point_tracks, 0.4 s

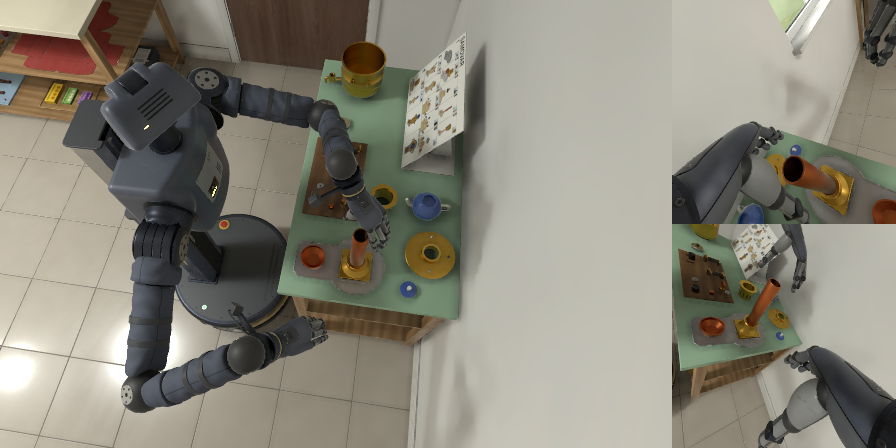R -97 273 1022, -1 40 91, 85 -47 22, 96, tips 15 -12 123, 21 106 124, 4 106 125, -13 107 122, -28 104 102. L 69 22 1110, -3 43 90, -69 -66 29, 96, tips 15 12 123, 21 -106 124, 4 -106 125, -13 -103 122, -28 -96 106. Base. Camera 1313, 1 -40 -92
0: (291.5, 325.7, 0.912)
1: (274.6, 347.3, 1.009)
2: (316.0, 322.0, 1.034)
3: (0.015, -0.012, 0.123)
4: (0.021, 0.106, 0.124)
5: (0.004, 0.106, 0.125)
6: (-0.013, 0.107, 0.122)
7: (-0.028, 0.104, 0.102)
10: (365.1, 211.0, 1.001)
11: (345.5, 217.0, 1.127)
12: (376.6, 246.1, 1.093)
13: (0.015, 0.012, 0.123)
14: (0.021, -0.106, 0.124)
15: (0.004, -0.106, 0.125)
16: (-0.013, -0.103, 0.122)
17: (-0.028, -0.096, 0.106)
base: (0.000, 0.000, 0.000)

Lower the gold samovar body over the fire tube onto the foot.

10: (363.6, 194.5, 1.013)
11: (346.9, 205.0, 1.136)
12: (373.5, 228.8, 1.106)
13: (0.015, -0.002, 0.124)
14: (0.021, -0.092, 0.125)
15: (0.004, -0.093, 0.125)
16: (-0.012, -0.092, 0.122)
17: (-0.028, -0.091, 0.109)
